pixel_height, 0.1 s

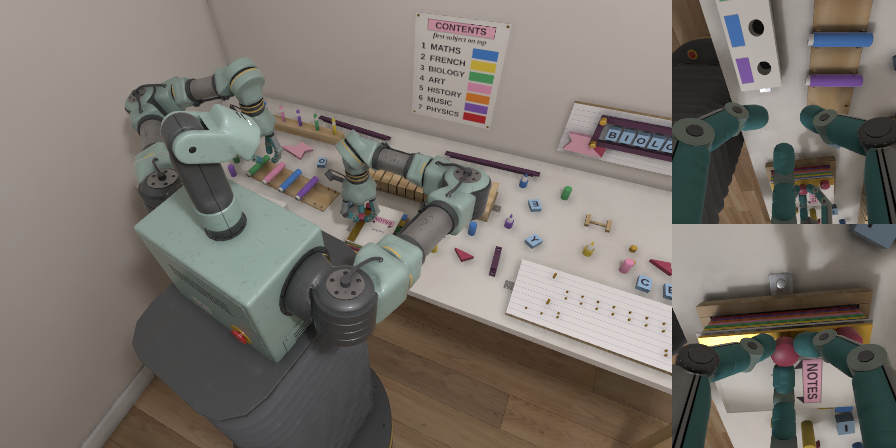R -26 918 780, 0 100 0, 89 0 46, 17, tips 0 -16 146, 15 8 146, -14 8 146. L -271 781 901, 0 100 0, 9 0 100, 29, tips 0 23 147, 19 -11 147, -20 -11 147. Base. Camera 996, -8 77 63, 99 10 0

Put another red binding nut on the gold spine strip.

R361216072500500500484t500510495i489494495m510494495 L266154215500500500501t500500500i500500500m500500500 B500500500
